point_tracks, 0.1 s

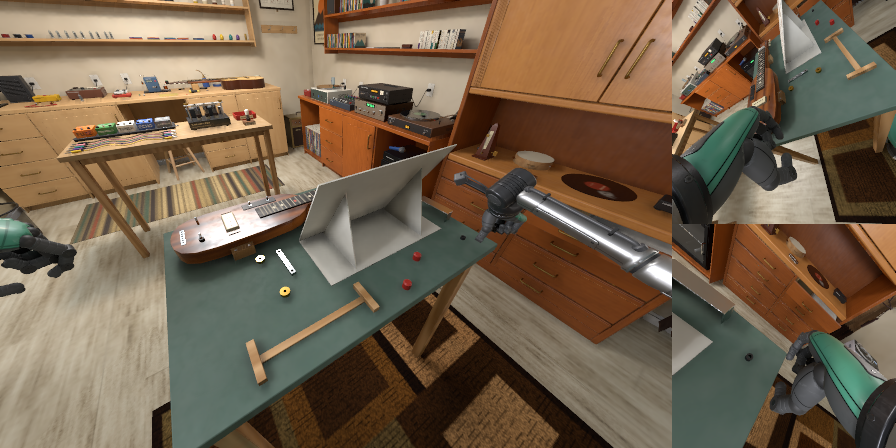R 413 33 621, 0 77 63, 79 -39 48, 23, tips 16 21 106, 17 73 107, 6 44 75, -10 40 66, -22 39 60. L -451 92 344, 0 78 63, -68 46 -57, 13, tips 17 -27 106, 17 -67 108, 6 -43 74, -10 -40 66, -21 -39 59. Base. Head 0 30. Camera 1291, 0 -78 -62
0: (504.8, 198.3, 0.545)
1: (480.3, 238.1, 0.610)
2: (487.6, 231.6, 0.631)
3: (0.016, 0.021, 0.106)
4: (0.017, 0.073, 0.107)
5: (0.006, 0.044, 0.075)
6: (-0.010, 0.040, 0.066)
7: (-0.022, 0.039, 0.060)
10: (-41.1, 221.8, 0.269)
11: (25.2, 289.8, 0.334)
12: (55.8, 276.7, 0.353)
13: (0.017, -0.027, 0.106)
14: (0.017, -0.067, 0.108)
15: (0.006, -0.043, 0.074)
16: (-0.010, -0.040, 0.066)
17: (-0.021, -0.039, 0.059)
base: (0.000, 0.000, 0.000)
head: (0.000, 0.524)

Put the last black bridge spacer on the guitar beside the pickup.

0: (496.5, 198.0, 0.568)
1: (472.5, 235.5, 0.637)
2: (482.1, 230.6, 0.653)
3: (0.016, 0.020, 0.106)
4: (0.017, 0.074, 0.107)
5: (0.006, 0.043, 0.075)
7: (-0.021, 0.039, 0.060)
10: (-40.9, 221.6, 0.269)
11: (25.1, 289.8, 0.335)
12: (55.9, 276.6, 0.353)
13: (0.017, -0.028, 0.106)
14: (0.017, -0.066, 0.107)
15: (0.006, -0.044, 0.073)
17: (-0.021, -0.039, 0.060)
